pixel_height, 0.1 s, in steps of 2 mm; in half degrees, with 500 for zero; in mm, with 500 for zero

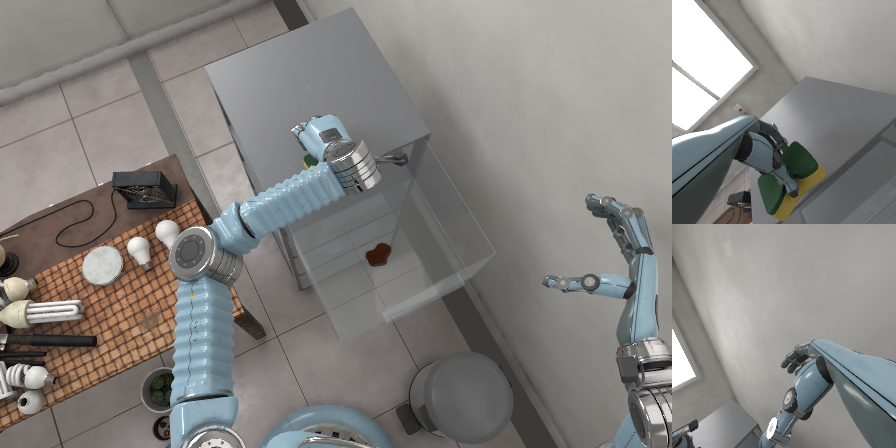R 340 711 221, -69 50 52, 53 -14 84, 108, tips 16 23 126, 25 155 127, 7 155 127, -11 156 122, -28 156 103. L -15 943 483, 2 99 -13, 37 -13 -92, 43, tips 16 -56 128, 25 -116 128, 6 -115 127, -11 -110 123, -28 -112 106. Camera 1899, 0 94 33, 100 0 0

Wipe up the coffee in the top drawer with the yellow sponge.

R575242594500500500500 L336158478499518500485t500497500i500503499m500502500r500500500l500499500
